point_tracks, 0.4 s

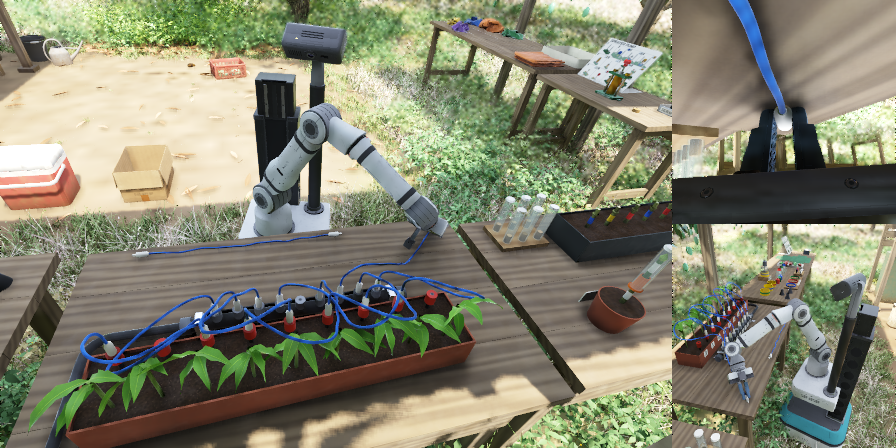R 312 14 1124, 38 20 90, -80 -42 43, 13. Base. Camera 726, 6 -77 -64
0: (425.6, 219.3, 1.016)
1: (435.4, 229.3, 1.117)
2: (426.2, 225.0, 1.131)
base: (0.000, 0.000, 0.000)

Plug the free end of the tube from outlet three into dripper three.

0: (426.9, 214.7, 1.002)
1: (434.9, 224.8, 1.106)
2: (429.1, 222.1, 1.114)
